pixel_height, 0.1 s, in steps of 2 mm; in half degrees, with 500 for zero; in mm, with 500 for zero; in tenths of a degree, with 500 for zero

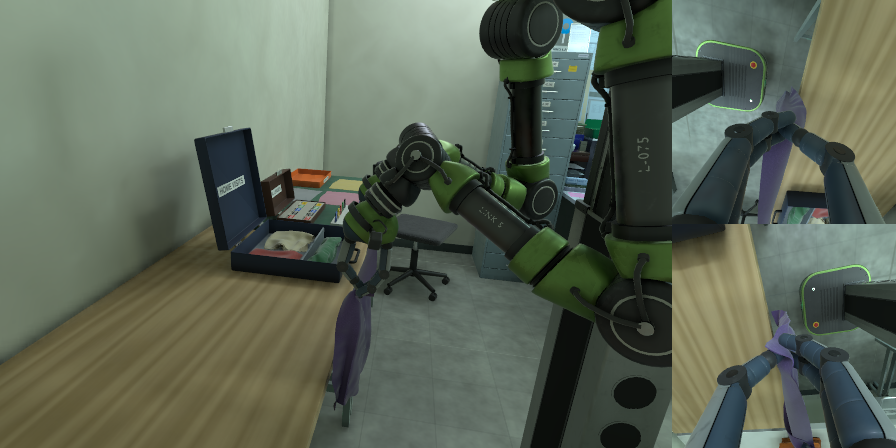R 99 327 878, -4 100 1, 97 4 -25, 0, tips 0 -3 146, 12 3 146, -12 5 147. L 61 327 655, -5 100 0, -100 -5 8, 0, tips 0 2 142, 12 4 144, -12 -3 146. Base. Camera 1356, 1 31 95, 100 -5 0

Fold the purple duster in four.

R373250503501500503500t500531478i500476486m500474485 L362298502500500502500t500477485i500518489m500523486 B500500500
